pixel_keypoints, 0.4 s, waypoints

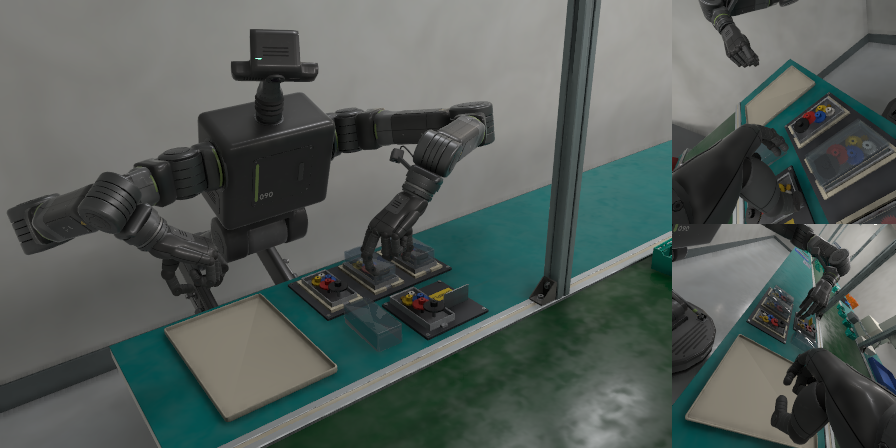R -228 116 1051, 7 90 43, 92 -22 32, 7, tips 18 31 107, 18 63 108, 6 43 74, -10 40 66, -21 39 60. L 102 71 1191, 7 90 44, 85 -28 44, 60, tips 15 -9 124, 23 -84 125, 6 -85 125, -10 -40 66, -21 -39 60. Base. Camera 661, -7 -90 -43

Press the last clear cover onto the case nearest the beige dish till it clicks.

R352506500358603501371599499t500500500i500499500m500500500r500500500l500500500 L531521413552602416516623416t500500500i500500500m500500500r500500500l500500500 B500500500
